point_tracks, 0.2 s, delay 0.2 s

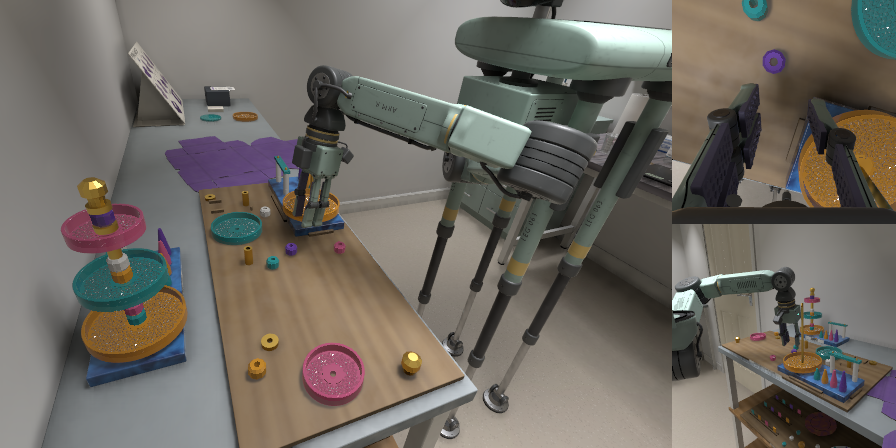R -63 -23 703, -23 90 38, -62 -44 66, 40. Base. Camera 450, 7 -84 -53
0: (316.8, 155.5, 0.657)
1: (313.1, 218.1, 0.683)
2: (296.8, 206.1, 0.723)
base: (0.000, 0.000, 0.000)

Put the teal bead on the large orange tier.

0: (304.4, 174.0, 0.636)
1: (291.6, 238.7, 0.642)
2: (272.7, 225.3, 0.676)
